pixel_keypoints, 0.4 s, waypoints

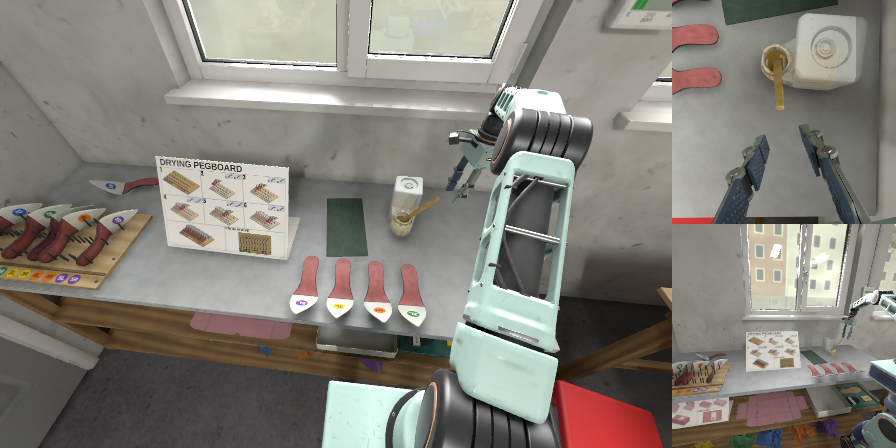R 370 -102 849, -13 66 74, -12 -75 65, 46. Base. Head 6 49. Camera 763, 0 -66 -75

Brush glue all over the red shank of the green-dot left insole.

R619394505604454502599433504 B500500500 E499500
